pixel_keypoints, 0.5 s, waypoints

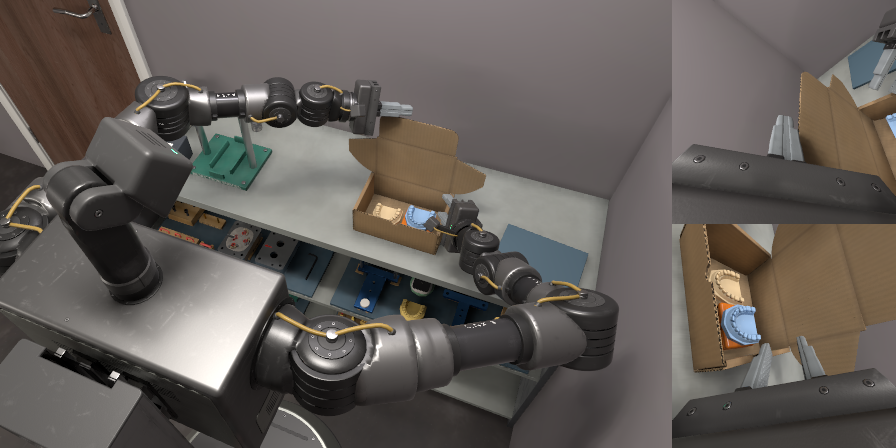R 258 -40 1266, -14 -47 87, 14 -88 -45, 36. L 157 -254 1204, 98 2 21, -12 85 51, 0. Base. Camera 1123, -4 -60 -80

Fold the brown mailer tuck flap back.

R625513507 L514333501565348503567331500 B500500500
